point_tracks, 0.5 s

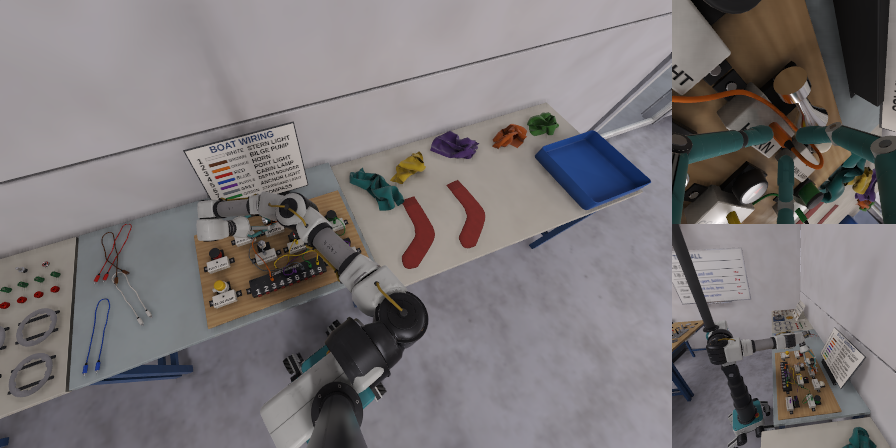R -285 2 1175, 49 -6 87, 51 -78 -35, 23, tips 0 -18 200, 15 11 199, -15 11 199. Base. Camera 1099, 0 -46 -89
0: (247.7, 225.5, 1.070)
1: (266.9, 227.4, 1.182)
2: (271.3, 219.5, 1.167)
3: (0.000, -0.018, 0.200)
4: (0.015, 0.011, 0.199)
5: (-0.015, 0.011, 0.199)
base: (0.000, 0.000, 0.000)

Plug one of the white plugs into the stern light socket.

0: (243.4, 225.9, 1.051)
1: (263.3, 227.8, 1.163)
2: (267.7, 219.7, 1.148)
4: (0.016, 0.009, 0.199)
5: (-0.016, 0.010, 0.199)
